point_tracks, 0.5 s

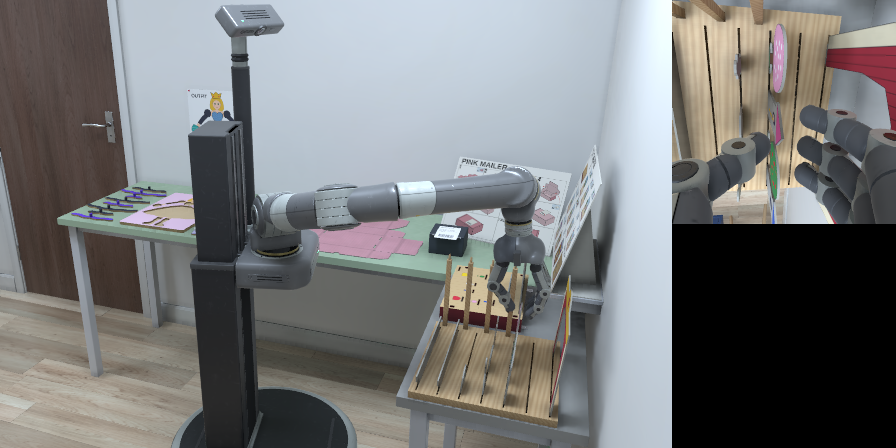R 430 185 1463, 12 95 30, 94 0 -35, 24, tips 0 -25 175, 30 22 178, 0 22 178, -30 22 178. Base. Camera 858, 0 -94 -35
0: (518.3, 254.5, 1.426)
1: (509.9, 302.1, 1.470)
2: (529.4, 302.9, 1.455)
3: (0.000, -0.025, 0.175)
4: (0.030, 0.022, 0.178)
5: (0.000, 0.022, 0.178)
6: (-0.030, 0.022, 0.178)
base: (0.000, 0.000, 0.000)

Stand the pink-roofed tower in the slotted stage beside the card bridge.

0: (516.3, 272.5, 1.441)
1: (511.3, 319.1, 1.483)
2: (524.2, 319.8, 1.473)
3: (0.000, -0.018, 0.175)
4: (0.030, 0.015, 0.178)
5: (0.000, 0.014, 0.178)
6: (-0.030, 0.015, 0.178)
